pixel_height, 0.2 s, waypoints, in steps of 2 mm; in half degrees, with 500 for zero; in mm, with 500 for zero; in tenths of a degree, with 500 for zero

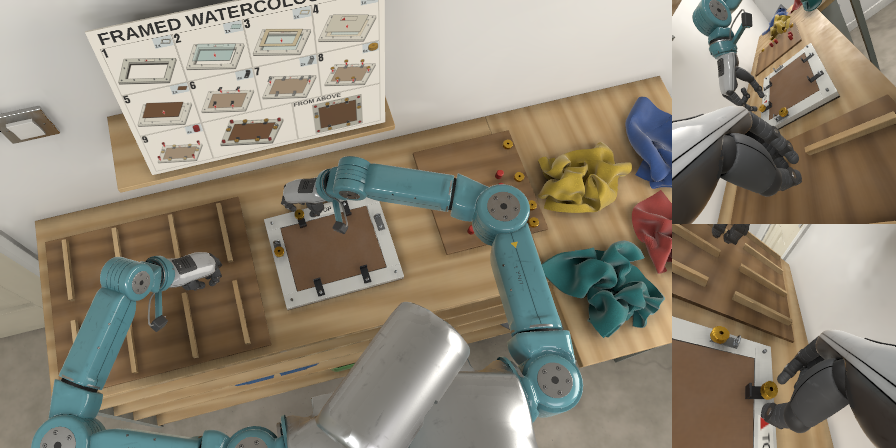R -75 1285 523, 0 100 0, -96 0 28, 17, tips 15 24 124, 16 69 125, 6 43 74. L -269 1251 351, 0 100 0, -81 0 -58, 5, tips 15 -37 125, 24 -57 125, 6 -57 126. Base. Camera 2159, 0 93 36, 100 0 0

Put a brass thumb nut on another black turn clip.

R323208440500501500501t500500500i500499500m500500500 L205281454500500500499t500500500i500500500m500500500
